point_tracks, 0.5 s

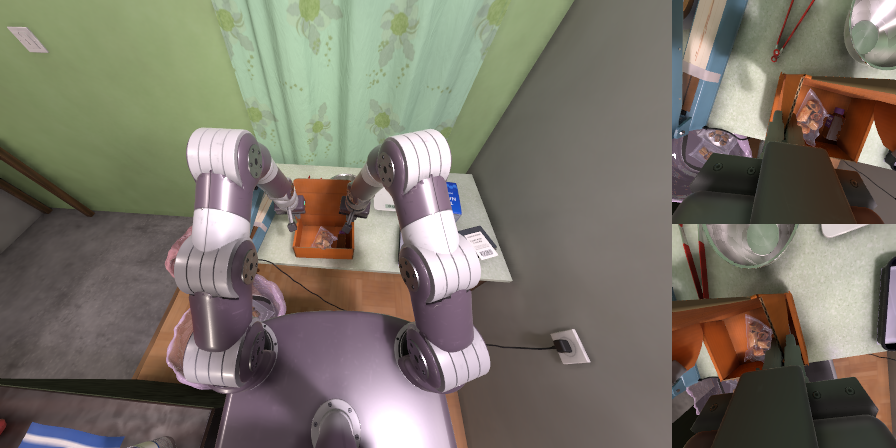R 55 -26 827, -6 29 95, 98 18 1, 8. L -149 -36 836, 3 28 96, 100 -4 -2, 7. Base. Head 0 55. Camera 1572, 0 -57 -82
0: (354.5, 203.7, 0.713)
1: (346.0, 215.3, 0.827)
2: (353.5, 216.6, 0.827)
10: (287.7, 201.5, 0.721)
11: (298.7, 213.3, 0.836)
12: (291.5, 213.6, 0.836)
base: (0.000, 0.000, 0.000)
head: (0.000, 0.959)

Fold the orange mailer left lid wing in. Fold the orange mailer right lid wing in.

0: (355.3, 218.3, 0.713)
1: (345.4, 222.1, 0.831)
2: (352.7, 223.5, 0.833)
10: (287.3, 216.8, 0.722)
11: (298.5, 220.3, 0.841)
12: (291.7, 220.7, 0.842)
head: (0.002, 0.956)
